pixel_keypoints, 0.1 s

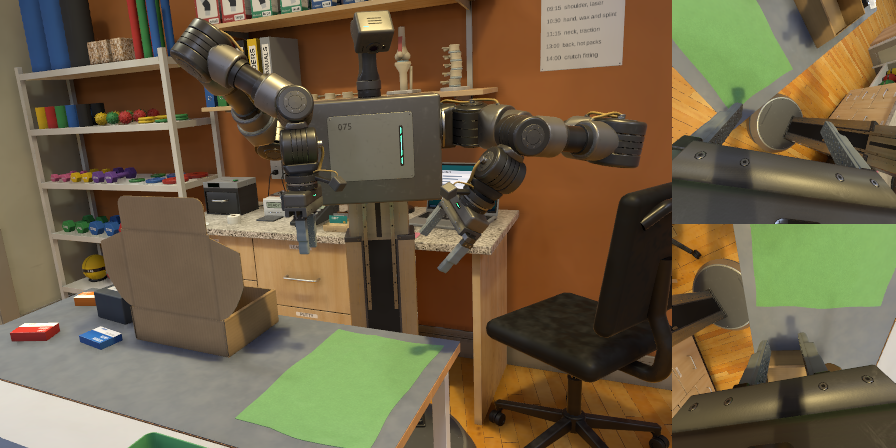R -59 44 1156, 8 97 24, -27 25 -93, 40. L 208 49 1148, -52 73 44, -19 -60 78, 110. Base. Camera 546, -7 -97 -24

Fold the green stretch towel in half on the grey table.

R466446500 L614461503582506509593556501 B500500500
